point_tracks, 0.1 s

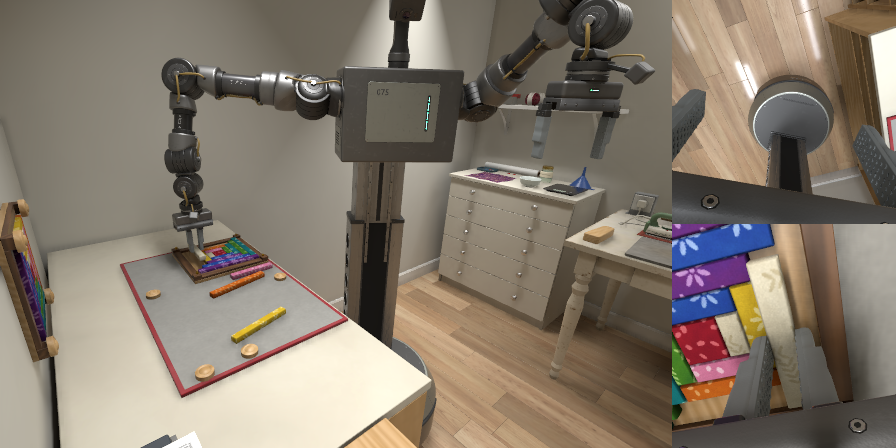R -458 76 1168, -2 94 35, -79 20 -58, 19. L 430 -133 659, -3 94 35, -99 2 -12, 110. Base. Camera 562, 3 -94 -35
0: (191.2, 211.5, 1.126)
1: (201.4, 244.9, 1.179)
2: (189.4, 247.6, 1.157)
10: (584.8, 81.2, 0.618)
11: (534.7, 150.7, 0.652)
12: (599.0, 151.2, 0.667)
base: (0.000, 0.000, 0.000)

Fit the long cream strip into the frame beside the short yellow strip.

0: (191.4, 212.3, 1.127)
1: (198.7, 246.3, 1.175)
2: (192.5, 247.7, 1.163)
10: (584.7, 81.2, 0.618)
11: (534.7, 150.6, 0.652)
12: (598.9, 151.1, 0.667)
